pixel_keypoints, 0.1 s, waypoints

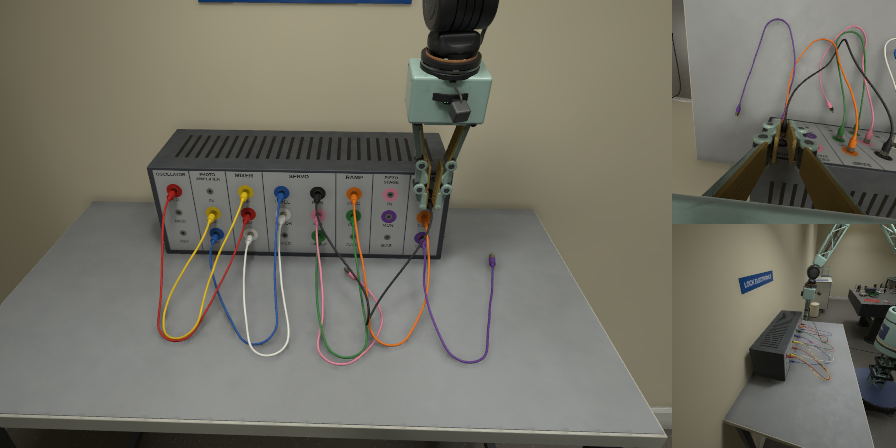R 173 -53 890, 0 78 63, -100 -2 3, 12. Base. Camera 619, 0 -84 -55

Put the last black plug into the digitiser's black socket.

R600367507597453507587453506 B500500500
